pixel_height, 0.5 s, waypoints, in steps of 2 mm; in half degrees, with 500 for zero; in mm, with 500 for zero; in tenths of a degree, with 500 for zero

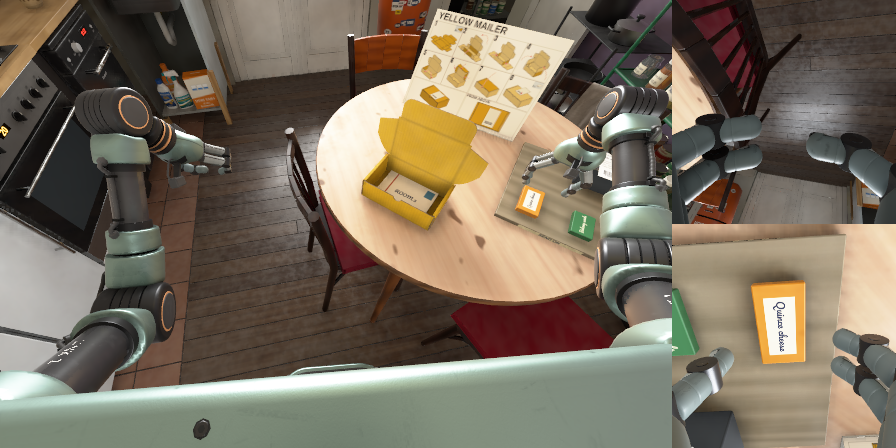R 549 534 468, 5 99 9, -83 -1 56, 75, tips 0 -48 146, 12 44 146, -12 44 146. L -284 463 452, 22 90 38, -97 23 2, 29, tips 0 24 129, 12 -23 130, -12 -22 130. Base. Camera 1395, 0 84 54, 100 0 0

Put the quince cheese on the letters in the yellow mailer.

R548181431500499499499t500502500i500501500m500501500 L214169466500500500501t500500500i500500500m500500500 B500500500
